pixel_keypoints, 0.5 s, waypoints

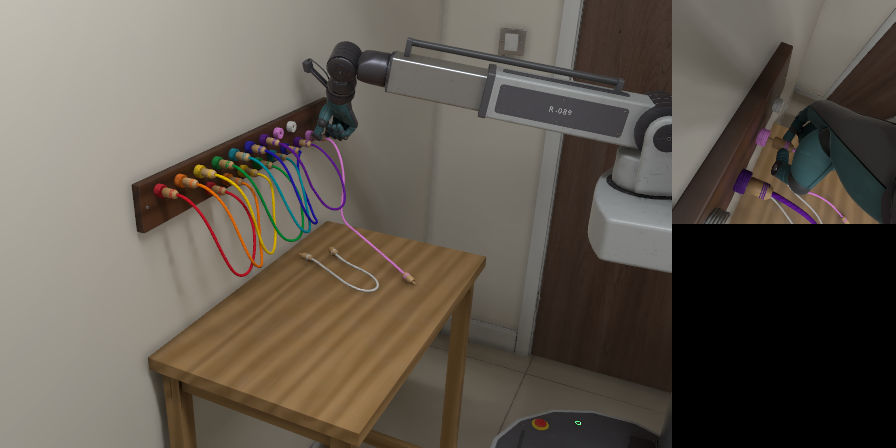R -38 -195 1671, -48 83 28, 46 -3 89, 0, tips 17 35 104, 19 59 104, 7 33 70, -8 29 63, -17 31 56. Base. Camera 784, 1 -91 -42

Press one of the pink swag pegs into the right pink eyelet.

R507311502480376502484377502t506531474i507473473m500500500r500500499l501500501 B500500500
